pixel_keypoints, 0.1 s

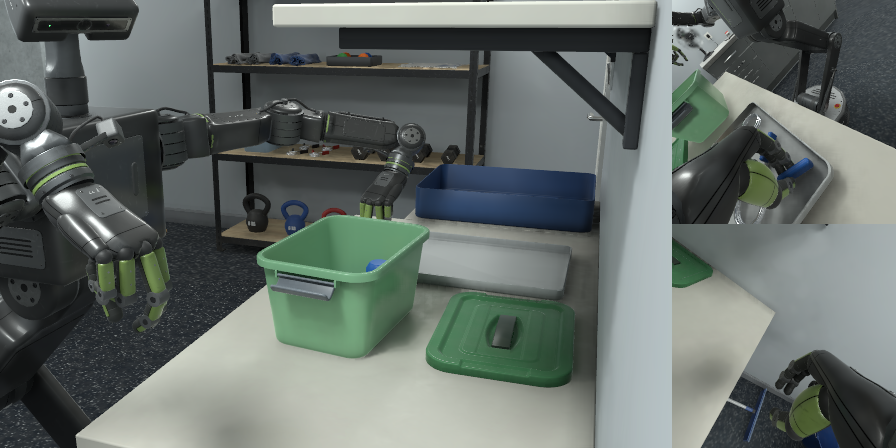R -212 92 728, 0 96 28, 90 12 -42, 24, tips 15 27 124, 23 66 126, 6 66 125, -10 40 66, -22 39 59. L 89 15 1613, 0 95 32, 65 -25 72, 5, tips 15 -36 124, 23 -57 125, 6 -57 125, -9 -40 60, -21 -40 54. Base. Camera 487, 0 -96 -28

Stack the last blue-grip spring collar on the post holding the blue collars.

R285463500276625501314638499t500500500i500500500m500500500r500500500l500500500 L539423497540497495535500498t503475489i498513495m499511494r499499498l500500499 B500500500
